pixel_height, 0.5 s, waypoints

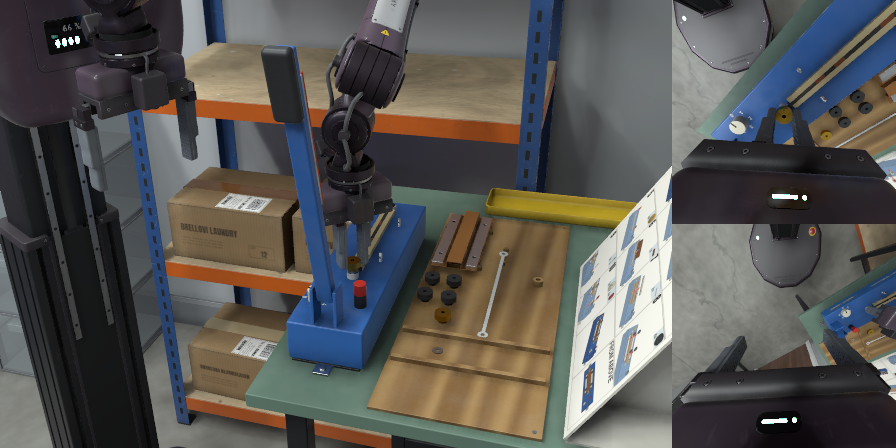R -232 352 843, 0 100 0, 72 0 69, 110. L 6 582 1013, 0 100 0, 92 0 39, 22. Base. Camera 676, -1 46 89, 100 3 0

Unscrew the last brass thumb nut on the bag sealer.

R144162325500500500500 L351256094500446500514
